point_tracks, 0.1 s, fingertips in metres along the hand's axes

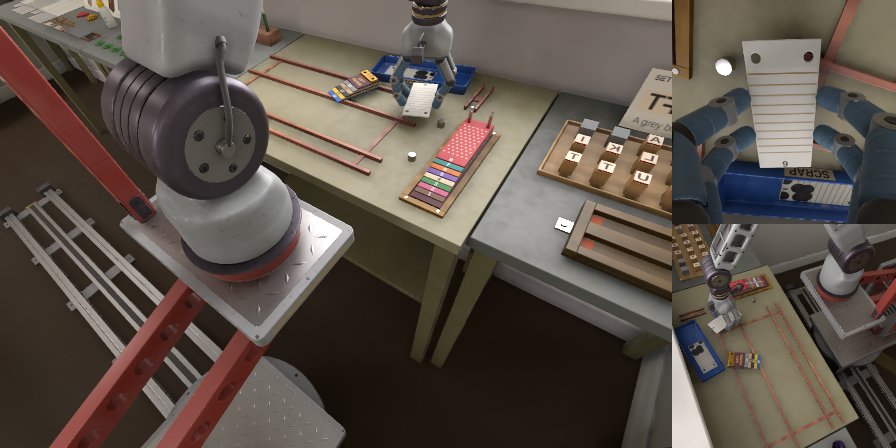R 181 -273 699, 12 61 79, -94 -19 29, 52, tips 19 -34 147, 18 34 147, -18 34 146, -18 -34 147. Base. Camera 1225, -11 -61 -78
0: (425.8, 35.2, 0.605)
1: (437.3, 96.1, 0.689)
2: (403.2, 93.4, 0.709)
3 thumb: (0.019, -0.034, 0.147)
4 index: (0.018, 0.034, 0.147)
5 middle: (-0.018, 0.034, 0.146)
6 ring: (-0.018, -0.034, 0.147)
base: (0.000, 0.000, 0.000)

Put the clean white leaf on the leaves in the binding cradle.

0: (432.7, 26.2, 0.588)
1: (439.7, 90.2, 0.673)
2: (412.4, 86.7, 0.692)
3 thumb: (0.019, -0.033, 0.146)
4 index: (0.018, 0.031, 0.147)
5 middle: (-0.018, 0.032, 0.146)
6 ring: (-0.018, -0.032, 0.147)
